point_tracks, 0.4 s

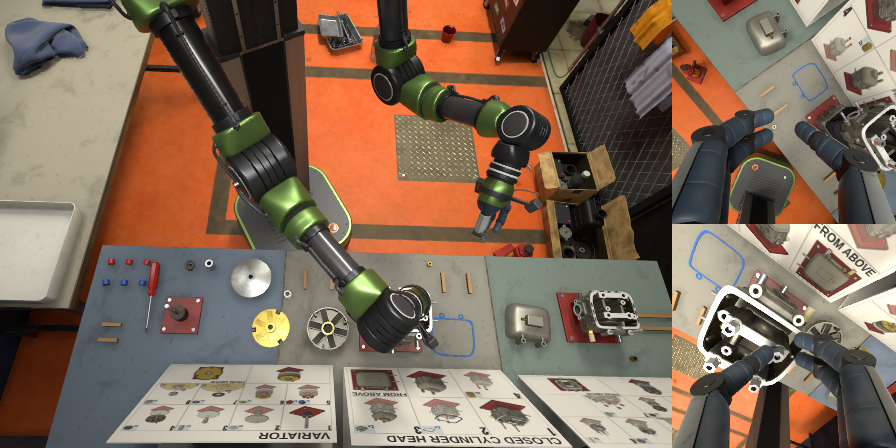R 129 203 824, -4 40 92, -79 55 -27, 21, tips 0 -19 145, 12 19 147, -12 19 147. L 337 15 850, 14 67 73, -67 61 -43, 21, tips 0 20 146, 12 -18 146, -12 -18 146. Base. Camera 1080, 4 -41 -91
0: (406.3, 306.0, 0.714)
1: (401.8, 311.5, 0.830)
2: (387.7, 323.2, 0.819)
3: (0.000, -0.019, 0.145)
4: (0.012, 0.019, 0.147)
5: (-0.012, 0.019, 0.147)
10: (495.4, 190.0, 0.763)
11: (482.0, 235.5, 0.841)
12: (491.2, 224.2, 0.859)
13: (0.000, 0.020, 0.146)
14: (0.012, -0.018, 0.146)
15: (-0.012, -0.018, 0.146)
base: (0.000, 0.000, 0.000)

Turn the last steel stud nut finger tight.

0: (396.6, 308.3, 0.710)
1: (393.4, 316.5, 0.823)
2: (378.5, 323.0, 0.816)
3: (0.000, -0.014, 0.144)
10: (495.3, 190.0, 0.763)
11: (481.9, 235.5, 0.841)
12: (491.0, 224.2, 0.859)
13: (0.000, 0.019, 0.145)
15: (-0.012, -0.018, 0.147)
base: (0.000, 0.000, 0.001)
